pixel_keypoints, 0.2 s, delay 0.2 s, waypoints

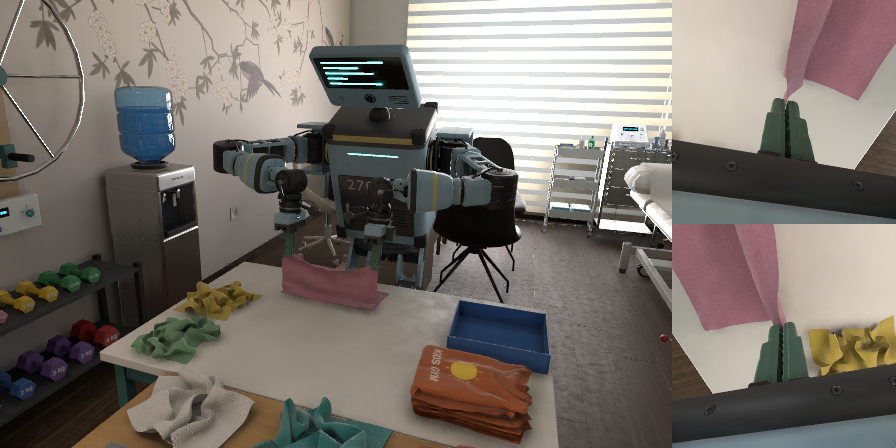R -135 83 1416, -4 98 19, -36 16 -92, 2. L 109 114 1328, -5 98 19, 34 -16 93, 2. Base. Camera 1420, 2 -96 -28

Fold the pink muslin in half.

R451483489453542491449545485 L539499487537562485535564490 B500500500
